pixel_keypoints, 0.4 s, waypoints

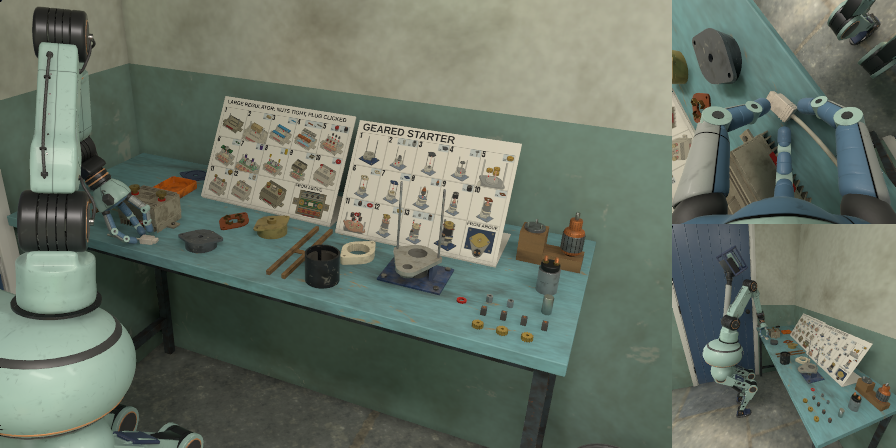R -491 21 1657, 55 79 27, -81 44 38, 36, tips 0 -26 147, 23 13 147, -23 14 146. Base. Camera 783, 1 -90 -44

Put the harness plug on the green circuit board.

R279459501317507501301523501m500500500 B500500500
